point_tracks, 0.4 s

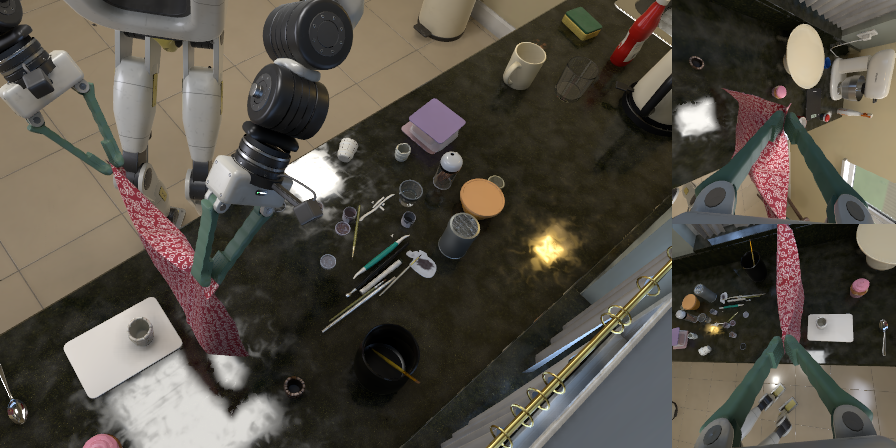R -335 -91 859, 43 70 56, -66 67 -33, 1. L -168 65 762, -45 83 32, -63 -4 -77, 1. Camera 1065, 12 -51 -85
0: (51.1, 94.7, 0.791)
1: (114.2, 157.2, 0.863)
2: (102.7, 166.4, 0.856)
10: (243.3, 195.0, 0.723)
11: (200.3, 272.7, 0.753)
12: (213.4, 272.3, 0.770)

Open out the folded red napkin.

0: (44.5, 92.0, 0.773)
1: (103.4, 159.3, 0.847)
2: (91.5, 167.2, 0.840)
10: (227.2, 204.8, 0.725)
11: (193.1, 286.0, 0.756)
12: (204.9, 283.9, 0.773)
